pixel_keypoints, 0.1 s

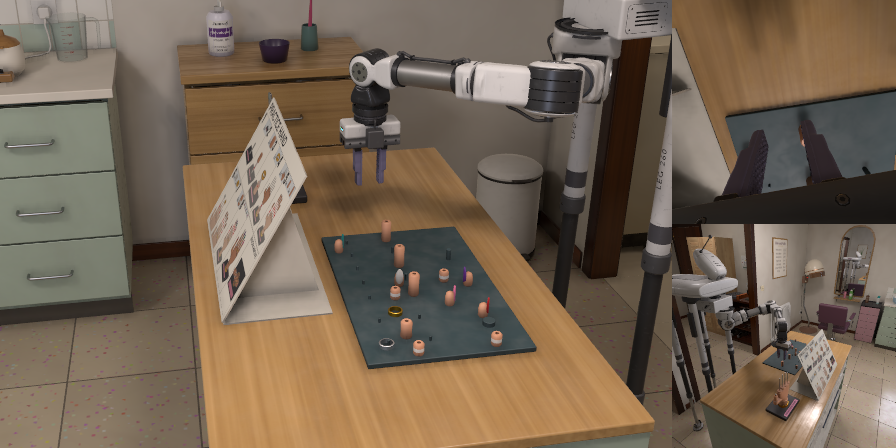R 66 -93 1813, 0 90 43, 97 -10 22, 33. Base. Camera 825, 0 -90 -43

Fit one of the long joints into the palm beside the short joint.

R547375489532462489559458489 B500500500
